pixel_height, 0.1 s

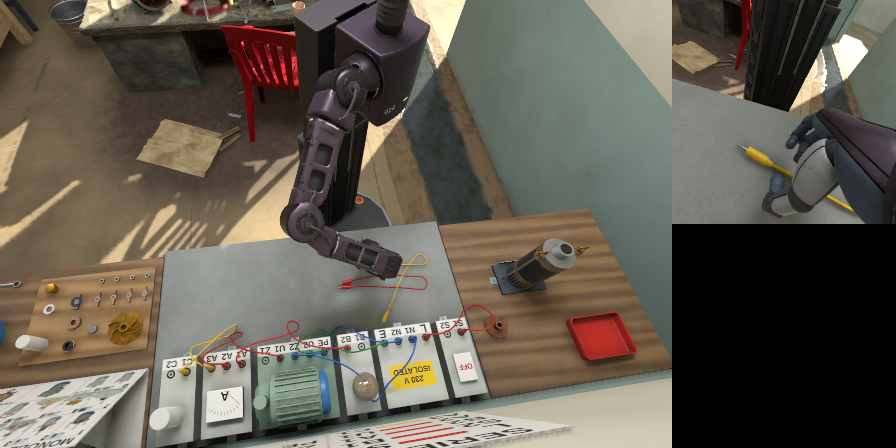R 106 983 384, -34 94 -7, 14 12 98, 20, tips 13 16 90, 14 62 91, 5 36 62, -9 34 55, -18 33 50. Base. Camera 1026, 3 89 46, 100 -3 0

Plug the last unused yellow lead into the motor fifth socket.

R357255033513502501501t500499500i500500500m500500499r500500500l500500500 B500500500
